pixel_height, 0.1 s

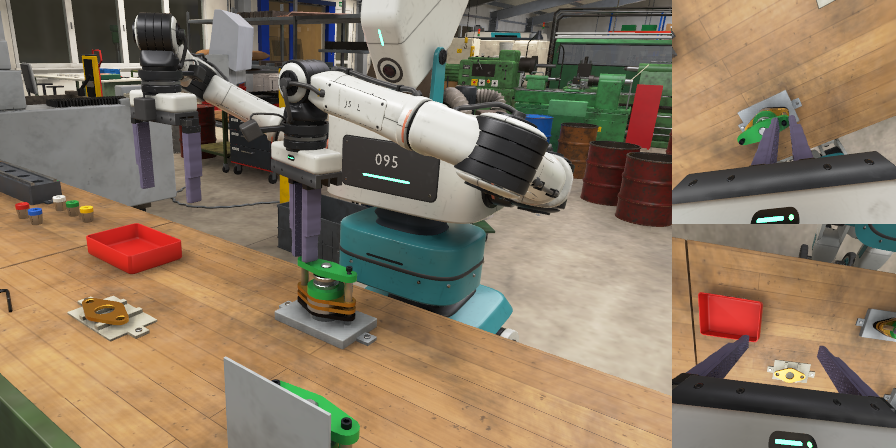R -290 242 906, 0 100 0, 78 0 -62, 128. L -42 305 777, 0 100 0, -58 0 82, 19. Base. Camera 418, 1 32 95, 100 -2 0

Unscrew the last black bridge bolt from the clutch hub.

R169187177 L304250114500502500481
